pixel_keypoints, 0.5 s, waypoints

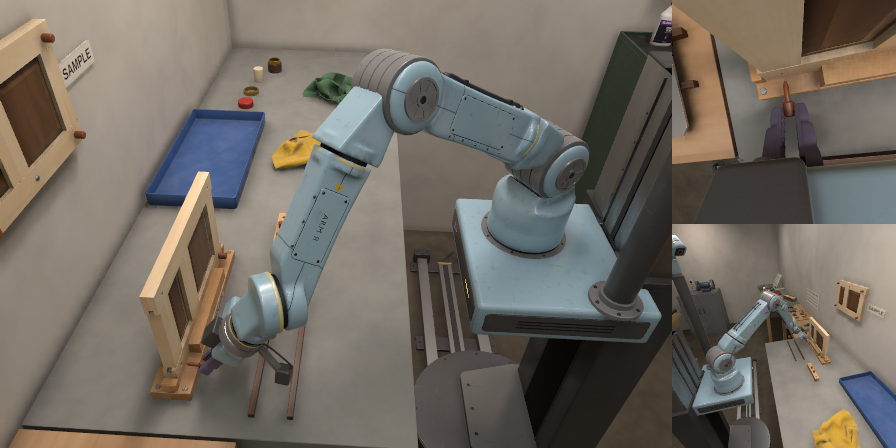R -200 221 822, -62 59 52, 5 -63 77, 11. Base. Camera 745, 2 -77 -63

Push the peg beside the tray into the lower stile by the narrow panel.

R408652501367717507371700497
